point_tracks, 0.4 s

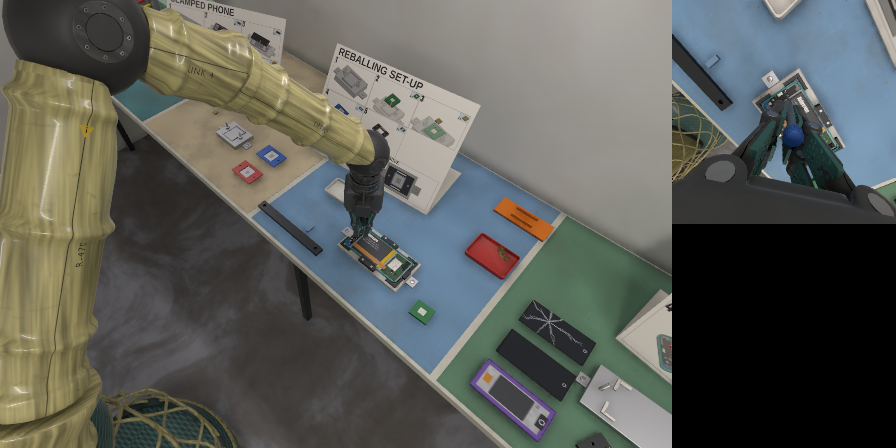R 60 1 942, 1 58 81, 100 7 -6, 8. Base. Camera 856, -1 -58 -81
0: (363.0, 190.4, 0.845)
1: (354.5, 223.2, 0.943)
2: (366.6, 224.0, 0.942)
base: (0.000, 0.000, 0.000)

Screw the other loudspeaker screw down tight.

0: (360.0, 190.2, 0.846)
1: (352.3, 221.6, 0.947)
2: (362.9, 225.2, 0.941)
